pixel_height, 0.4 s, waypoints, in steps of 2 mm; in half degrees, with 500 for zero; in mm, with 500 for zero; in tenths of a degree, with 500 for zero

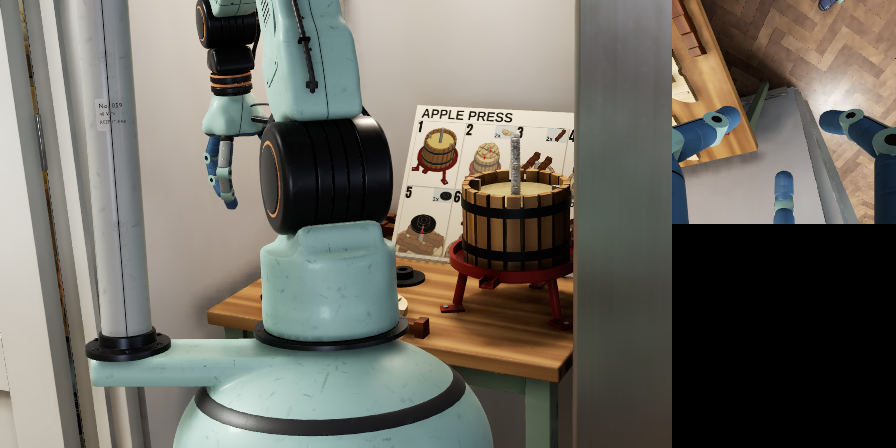R -167 439 1600, 0 100 -1, -96 0 -28, 72, tips 0 -49 146, 36 21 146, -36 21 146. Base. Camera 1423, -2 30 95, 100 6 0

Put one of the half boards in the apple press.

R282219463501485500501t500504501i503501500m497501500
